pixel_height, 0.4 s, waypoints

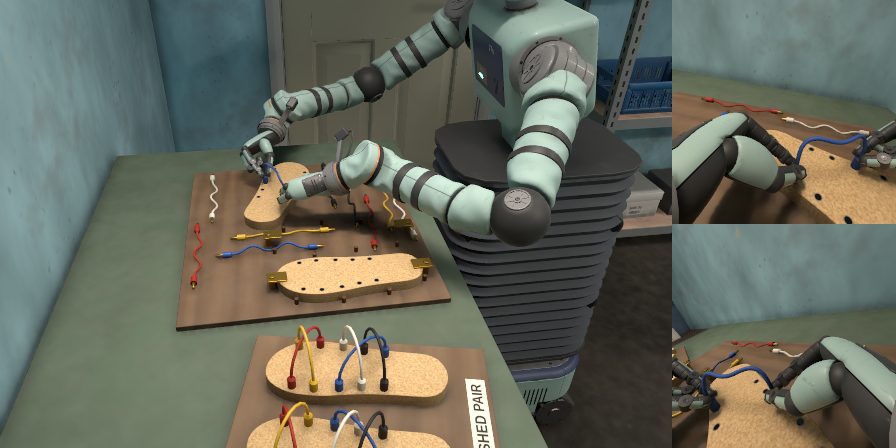R -157 580 1058, 33 44 -84, -93 -1 -37, 0, tips 14 31 104, 15 43 105, 6 37 54. L -104 580 973, -48 61 63, 80 0 60, 0, tips 17 -29 105, 14 -42 105, 5 -37 59. Base. Camera 632, 0 56 83, 100 0 0

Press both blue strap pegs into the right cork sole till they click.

R262173050502500500500t499508497i500495497m500500502 L283193051500500499500t496499499i500496500m500500500 B500500500
